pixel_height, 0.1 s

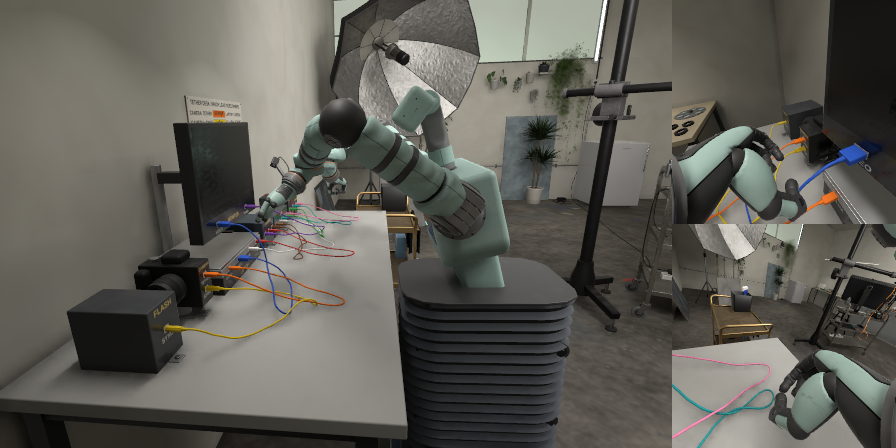R -11 283 1427, -25 87 43, 87 0 49, 0, tips 14 32 90, 15 48 92, 5 36 62. L -200 235 877, -61 79 4, 7 0 100, 17, tips 14 -19 90, 14 -60 91, 6 -37 62. Base. Camera 423, -1 27 96, 100 2 0

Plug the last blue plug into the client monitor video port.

R334194140500500500501t501500501i500500500m500500500 L275216199500500500500t500500500i500500500m500500499 B500500500
